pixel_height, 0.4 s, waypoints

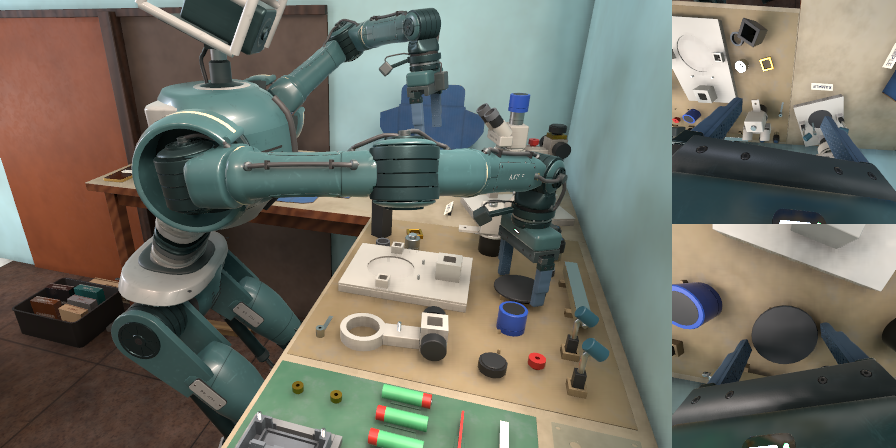R 328 447 721, 0 100 0, -20 0 98, 97. L 202 230 1023, 12 99 -7, 47 0 88, 110. Base. Camera 472, 0 41 91, 100 1 0

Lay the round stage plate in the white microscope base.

R519282025500500500492 L428126241 B500500500
